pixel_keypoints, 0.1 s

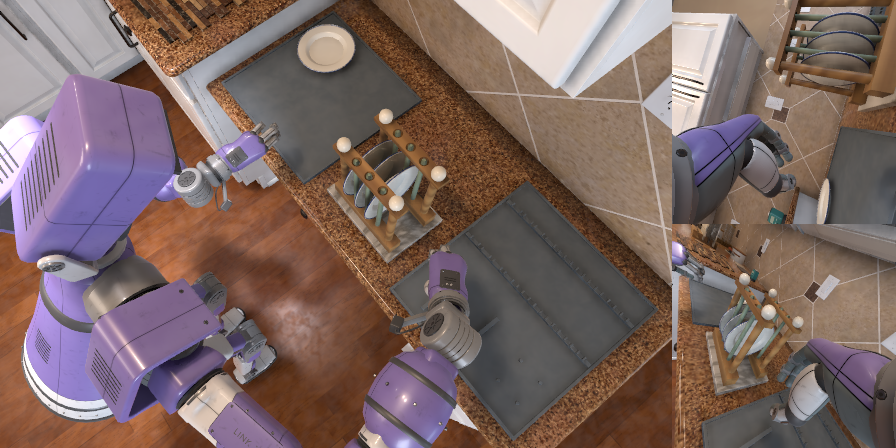R 192 99 900, 8 16 98, 18 -97 14, 33, tips 15 23 124, 23 71 126, 6 71 125, -10 40 66. L -162 -217 1103, 34 -61 71, -76 27 59, 18, tips 15 -30 124, 24 -63 125, 6 -64 125, -10 -41 66. Base. Camera 1118, -5 -33 -94

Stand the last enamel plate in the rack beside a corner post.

R605568500594596500598552501t500500500m500500500r500500500 L409373515426350521437335518t500500500i500500500m500499500r500500500 B500500500
